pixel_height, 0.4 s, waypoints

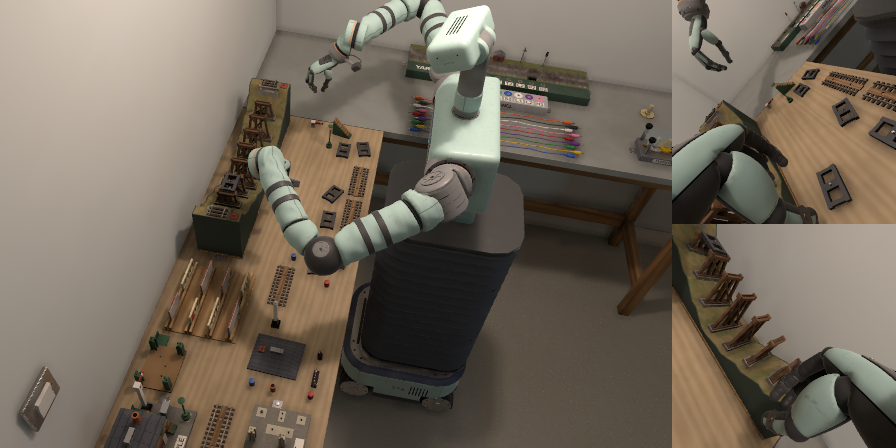R 27 1161 1511, 0 100 0, -100 0 -8, 10, tips 13 28 105, 18 51 105, 4 51 105. L -64 1242 1178, 1 100 1, -23 1 -97, 32, tips 13 -8 105, 13 -70 106, 5 -36 62. Base. Camera 1394, 5 76 64, 100 -7 0

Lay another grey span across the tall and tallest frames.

R318087233500500500501t500499500i500500500m500500500 L298192121499558500500t500501500i500499500m500500500 B500500500
